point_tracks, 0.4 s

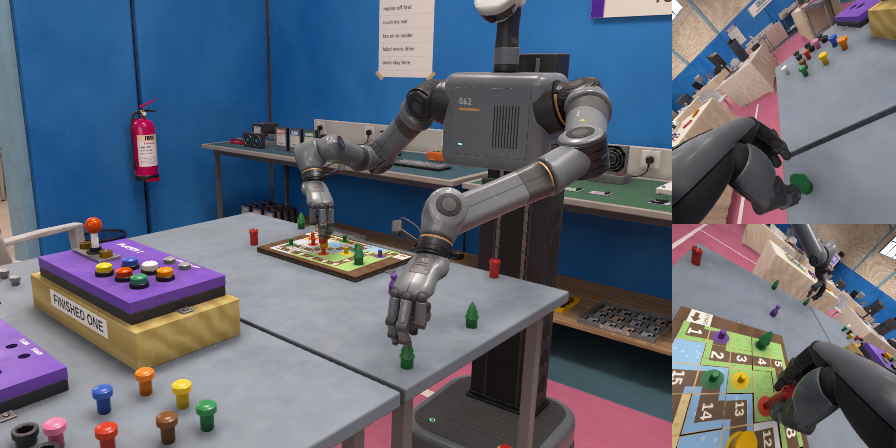R -32 21 1665, 1 97 23, 22 23 -95, 15, tips 17 29 123, 25 59 124, 6 61 125, -14 42 56. L 121 184 1071, -2 97 23, 49 -19 85, 35, tips 17 -21 124, 26 -72 125, 6 -72 125, -13 -40 67. Base. Camera 511, 0 -97 -25
0: (322.6, 186.3, 1.637)
1: (321.8, 229.4, 1.682)
2: (324.4, 232.5, 1.649)
3: (0.017, 0.029, 0.123)
4: (0.025, 0.059, 0.124)
5: (0.006, 0.061, 0.125)
6: (-0.014, 0.042, 0.056)
10: (409.6, 263.6, 1.043)
11: (412.4, 325.7, 1.094)
12: (399.6, 336.6, 1.048)
13: (0.017, -0.021, 0.124)
14: (0.026, -0.072, 0.125)
15: (0.006, -0.072, 0.125)
16: (-0.013, -0.040, 0.067)
base: (0.000, 0.000, 0.000)

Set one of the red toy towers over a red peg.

0: (323.2, 190.1, 1.635)
1: (322.9, 233.8, 1.673)
2: (324.4, 235.7, 1.654)
3: (0.017, 0.040, 0.120)
4: (0.025, 0.054, 0.123)
5: (0.006, 0.055, 0.122)
6: (-0.013, 0.042, 0.056)
10: (409.7, 263.4, 1.043)
11: (412.4, 325.5, 1.094)
12: (399.8, 336.3, 1.048)
15: (0.006, -0.073, 0.125)
16: (-0.013, -0.040, 0.066)
